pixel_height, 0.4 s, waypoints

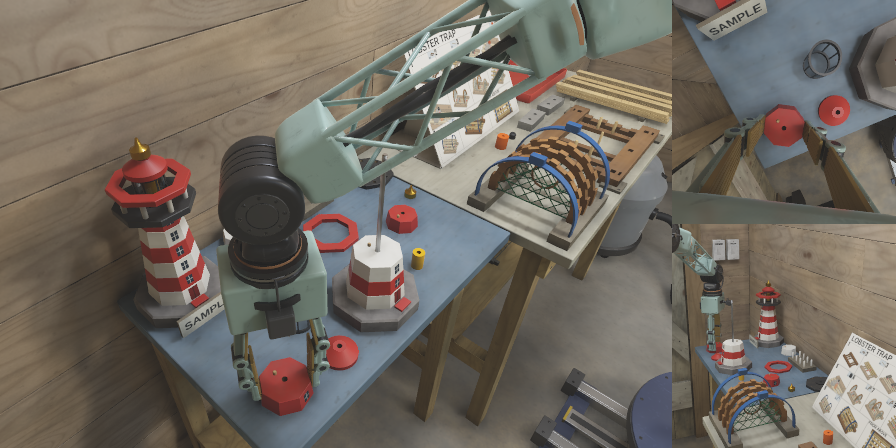R -76 625 401, 0 100 0, 97 0 26, 74. Camera 664, 0 64 77, 100 0 0

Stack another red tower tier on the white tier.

R284354084501500501481
